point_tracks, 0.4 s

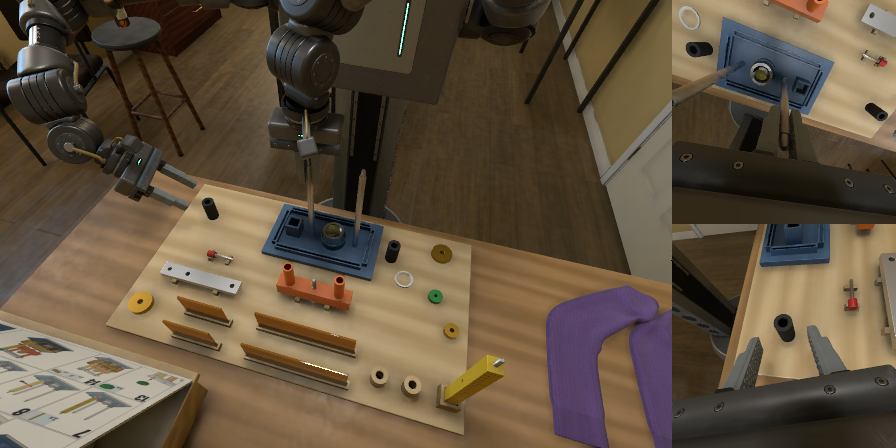R -323 -66 741, 73 42 54, -1 79 -61, 53. L -47 -86 612, -2 61 79, -99 -13 7, 11. Base. Camera 1442, 2 -61 -80
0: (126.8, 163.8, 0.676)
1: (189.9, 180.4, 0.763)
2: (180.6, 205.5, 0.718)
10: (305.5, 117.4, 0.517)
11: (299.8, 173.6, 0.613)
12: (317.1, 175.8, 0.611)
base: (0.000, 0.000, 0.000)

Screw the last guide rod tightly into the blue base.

0: (126.9, 164.0, 0.676)
1: (190.0, 180.5, 0.763)
2: (180.7, 205.6, 0.718)
10: (305.7, 117.2, 0.516)
11: (295.9, 173.0, 0.613)
12: (321.5, 176.2, 0.609)
